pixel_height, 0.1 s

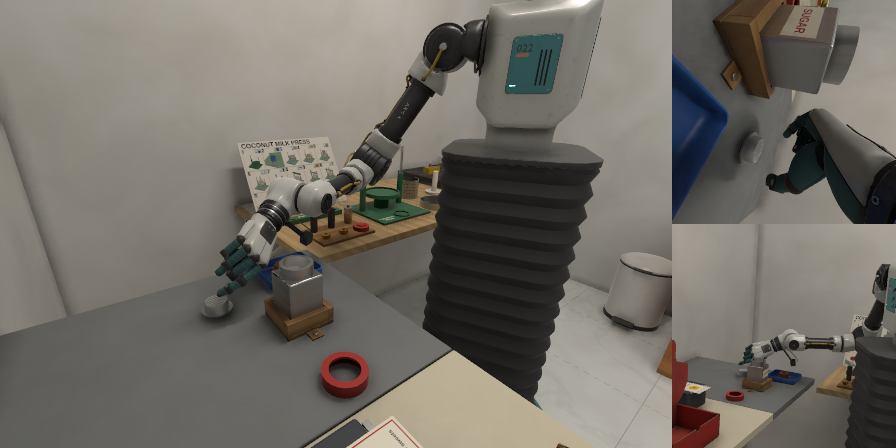R -210 320 544, -78 56 -29, 35 0 -94, 42, tips 15 8 124, 15 85 125, 6 44 74, -10 40 66, -21 39 59. Camera 387, 0 35 94, 100 -1 0

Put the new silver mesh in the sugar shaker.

R219292040500500500496t500504500i500497500m500500500r500500499l500500500
